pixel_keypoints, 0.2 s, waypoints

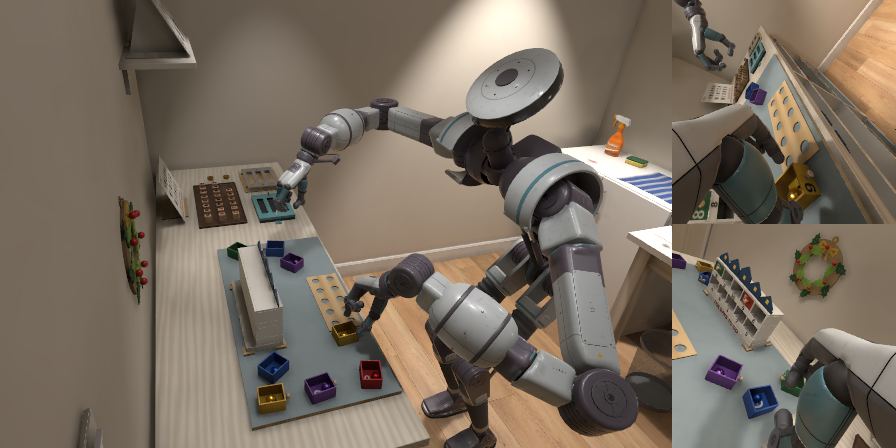R -158 -48 1565, -14 90 41, -65 22 -73, 18, tips 24 32 133, 25 85 135, 9 55 92. L 50 256 1229, -43 85 30, 39 48 -79, 36, tips 21 -19 153, 21 -97 155, 8 -55 92. Base. Camera 909, 5 -86 -51

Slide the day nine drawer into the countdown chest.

R457428500456476498450479502t500500500i501500499m500500500 L537595507521657511513639505t500500500i500499500m500501499 B500500500
